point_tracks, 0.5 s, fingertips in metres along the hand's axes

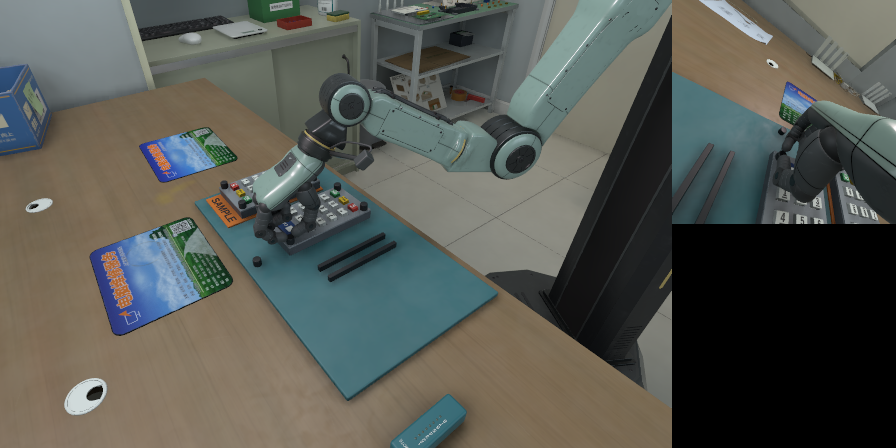R -86 26 747, 3 78 62, -92 26 -29, 0, tips 22 41 129, 24 69 131, 8 53 77, -13 49 70. Base. Camera 522, -2 -78 -62
0: (280.5, 181.2, 0.673)
1: (293.2, 235.7, 0.750)
2: (282.4, 238.8, 0.744)
3 thumb: (0.022, 0.041, 0.129)
4 index: (0.024, 0.069, 0.131)
5 middle: (0.008, 0.053, 0.077)
6 ring: (-0.013, 0.049, 0.070)
base: (0.000, 0.000, 0.000)

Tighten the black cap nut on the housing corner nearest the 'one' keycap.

0: (282.6, 181.6, 0.674)
1: (294.5, 238.5, 0.746)
2: (284.3, 236.6, 0.751)
3 thumb: (0.023, 0.048, 0.126)
4 index: (0.026, 0.062, 0.127)
5 middle: (0.008, 0.054, 0.076)
6 ring: (-0.013, 0.052, 0.068)
